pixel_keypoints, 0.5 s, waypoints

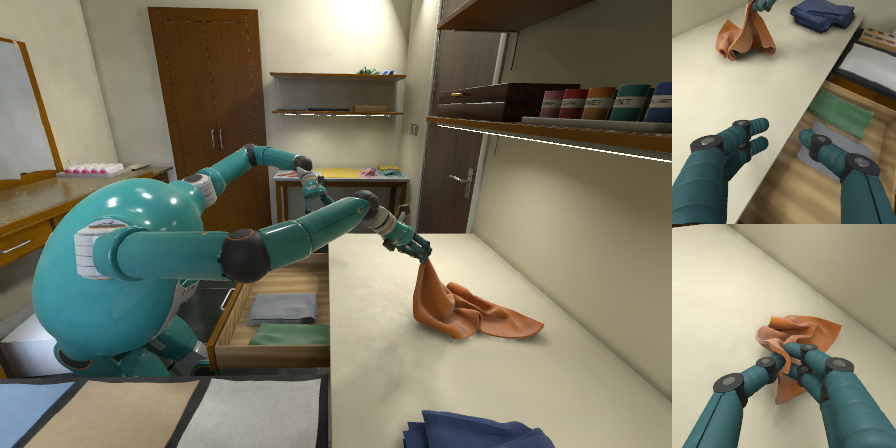R 229 85 818, 70 55 46, 58 -5 -82, 0, tips 0 -6 146, 12 8 148, -12 4 146. L -37 -18 1064, 38 86 -34, -85 17 -50, 32, tips 0 25 145, 12 -24 146, -12 -25 146. Base. Camera 1347, 1 -93 -36

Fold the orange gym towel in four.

R550479499575520495581518496t500530480i500474486m500478488 L477449500483493502494489497t500501500i500500500m500500500
